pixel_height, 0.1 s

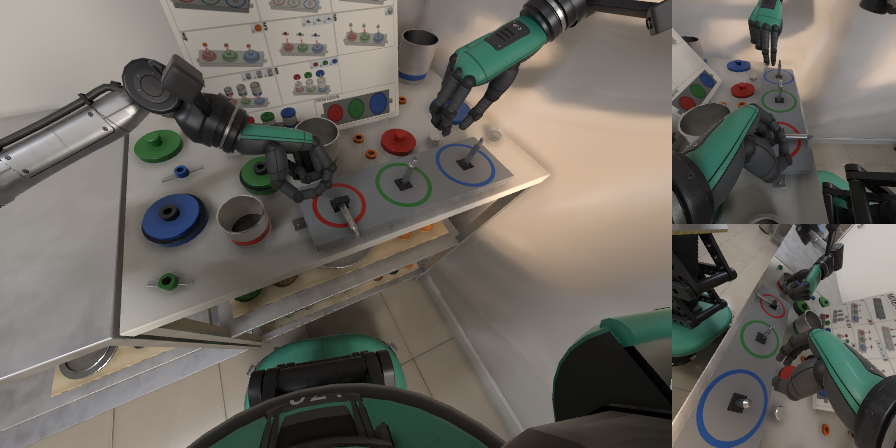R 214 242 340, 0 100 0, -97 0 -24, 24, tips 15 28 124, 24 66 125, 7 66 125, -10 40 66, -21 39 60. L -18 283 207, 43 74 -52, -79 3 -61, 0, tips 18 -41 106, 19 -52 108, 6 -44 69, -10 -41 61, -21 -40 55. Base. Camera 353, 3 87 50, 100 -4 0

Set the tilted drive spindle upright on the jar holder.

R455123111500500500501t500500500i500500500m500500500r500500500l500500500 L315199066489499494500t500498499i500501499m500500500r500500500l500500500 B500500500
